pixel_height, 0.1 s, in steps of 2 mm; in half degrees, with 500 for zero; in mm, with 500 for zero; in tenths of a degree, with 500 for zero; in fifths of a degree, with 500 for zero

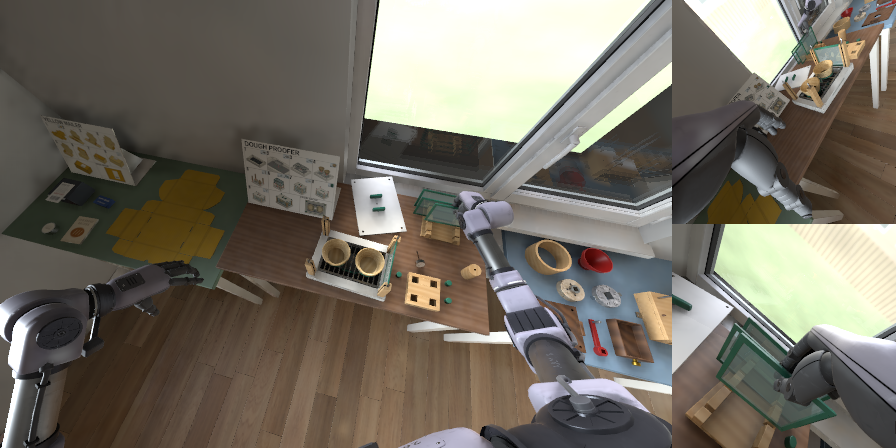R 471 762 450, 2 99 11, 10 -11 99, 0, tips 15 40 123, 21 53 125, 5 51 125, -11 40 60, -27 38 55. L -405 589 99, 0 100 0, -68 0 -73, 96, tips 15 12 123, 26 -105 124, 5 -106 125, -16 -106 122, -40 -102 103. Base. Head -17 63. Camera 1802, 0 89 45, 100 0 0

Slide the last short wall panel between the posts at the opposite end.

R445206538499479501501t507540475i498476488m500480486r500501497l500500498 L175293607500500500500t500500500i500500500m500500500 B500500500 E501500
